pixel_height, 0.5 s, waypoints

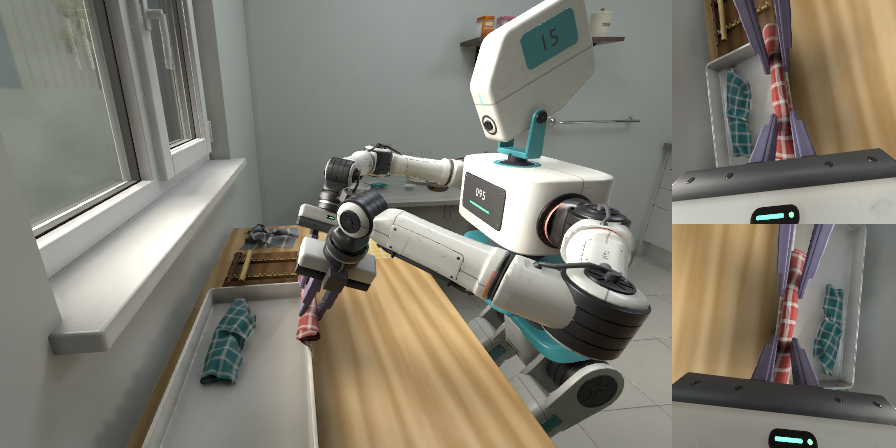R -62 394 693, -27 87 -40, -94 -34 -9, 23. L -53 394 593, -35 87 34, 94 34 9, 21. Base. Camera 485, -1 34 94, 100 1 0

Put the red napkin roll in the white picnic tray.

R291289082499500509496 L289315082499499508496 B500500500
